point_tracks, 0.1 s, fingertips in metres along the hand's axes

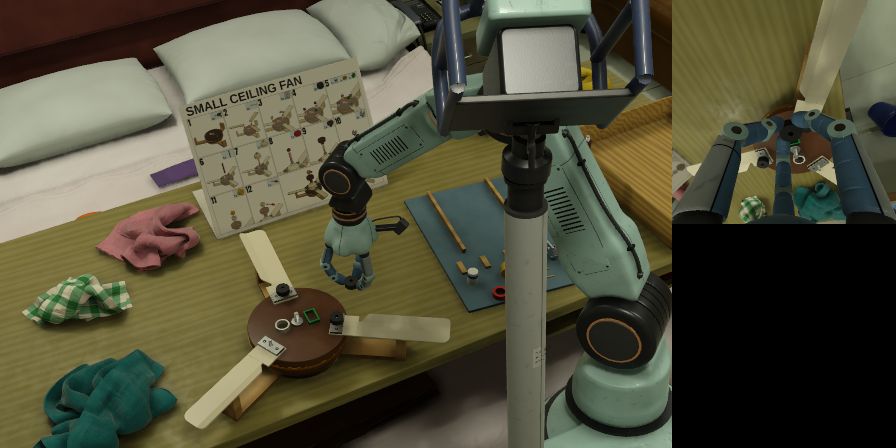R 34 98 1634, 7 75 65, -45 61 -65, 17, tips 0 -8 145, 17 9 146, -19 10 146. Base. Camera 1290, -6 -76 -65
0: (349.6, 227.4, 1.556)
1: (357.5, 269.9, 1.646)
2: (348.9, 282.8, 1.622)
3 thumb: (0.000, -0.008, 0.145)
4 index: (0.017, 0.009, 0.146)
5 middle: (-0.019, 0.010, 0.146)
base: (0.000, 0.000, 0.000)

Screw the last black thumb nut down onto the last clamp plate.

0: (323.3, 241.4, 1.545)
1: (328.6, 286.2, 1.631)
2: (327.0, 294.6, 1.615)
3 thumb: (-0.001, -0.004, 0.143)
4 index: (0.006, 0.006, 0.141)
5 middle: (-0.006, 0.005, 0.141)
